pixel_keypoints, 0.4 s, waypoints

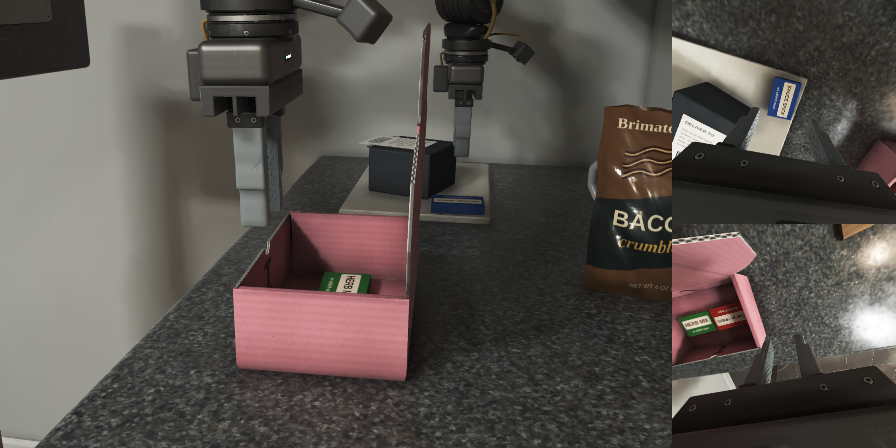R -55 -16 536, 2 95 30, -15 30 -94, 30. L 187 -121 1070, 0 95 31, -13 31 -94, 66. Base. Camera 333, 0 -95 -31

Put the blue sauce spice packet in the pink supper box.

R417220500 L624348526621474526620452524
